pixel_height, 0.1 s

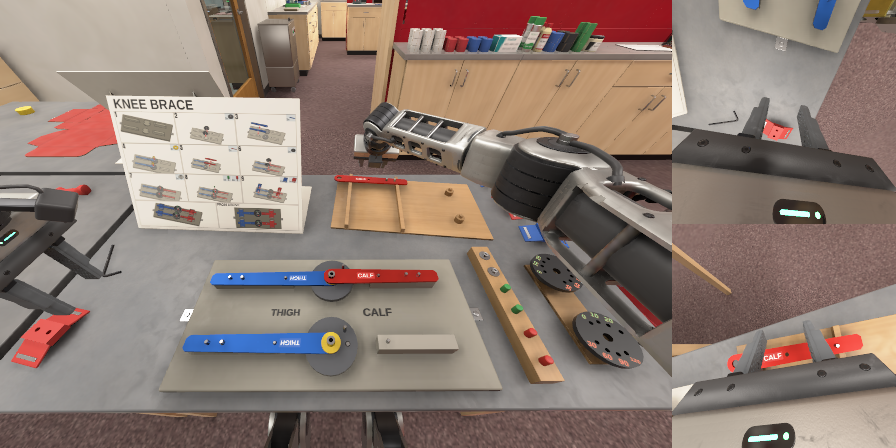R 107 364 588, 6 81 59, 99 0 -10, 52. L -350 278 141, 0 100 0, 1 0 -100, 40. Base. Head 0 47. Camera 429, 0 73 68, 100 0 0

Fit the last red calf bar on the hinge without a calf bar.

R371163061 L073288151 B500500500
